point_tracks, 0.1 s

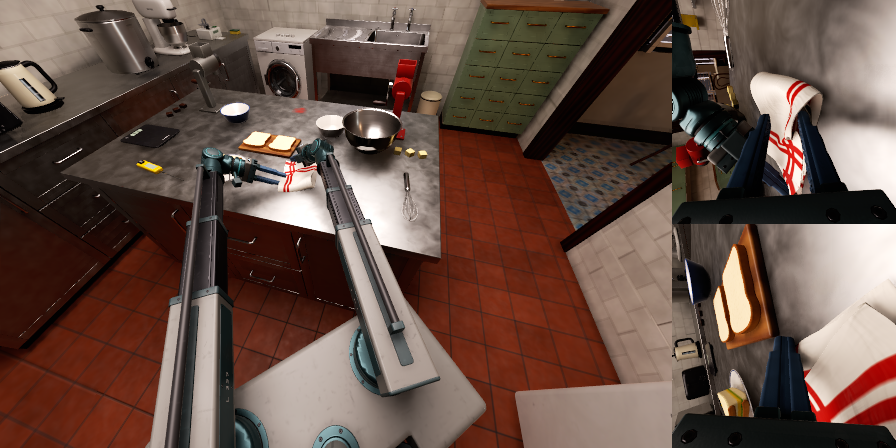R -189 -285 986, -58 -10 81, 39 84 39, 0. L -210 -173 864, 88 18 45, -44 68 59, 30. Camera 606, 0 -63 -78
0: (305.1, 154.2, 0.889)
1: (291.0, 156.0, 0.982)
2: (293.1, 160.3, 0.989)
10: (247.8, 169.4, 0.810)
11: (278.6, 183.3, 0.878)
12: (282.4, 173.0, 0.849)

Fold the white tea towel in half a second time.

0: (305.0, 154.3, 0.890)
1: (291.1, 156.3, 0.983)
2: (293.2, 160.6, 0.991)
10: (244.5, 169.2, 0.809)
11: (275.4, 184.2, 0.881)
12: (280.0, 170.7, 0.842)
